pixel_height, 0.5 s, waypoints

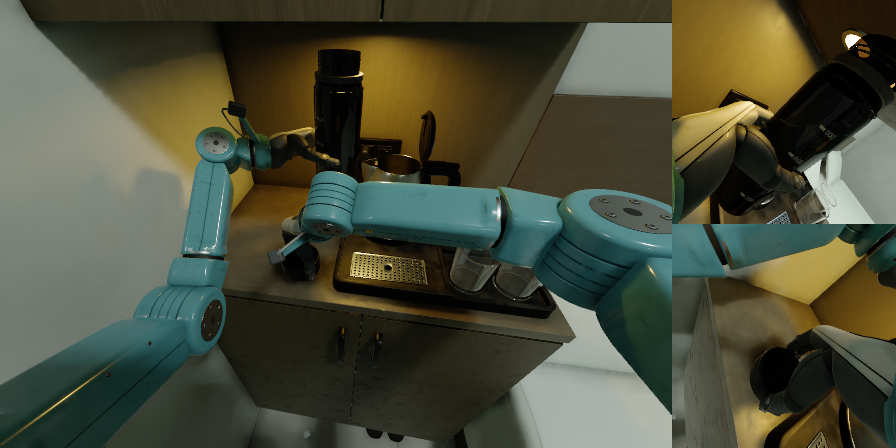R -71 384 353, 0 100 0, -50 0 87, 68, tips 15 5 124, 21 88 125, 4 88 125. L 12 196 456, 92 10 -38, -38 -5 -93, 70, tips 9 -6 124, 21 -91 126, 4 -92 125. Camera 430, 0 63 77, 100 0 0

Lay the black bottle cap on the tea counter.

R301268020500500500485t504542492i499471496m501485497 L340149236500498499486t508458492i500523500m500514498
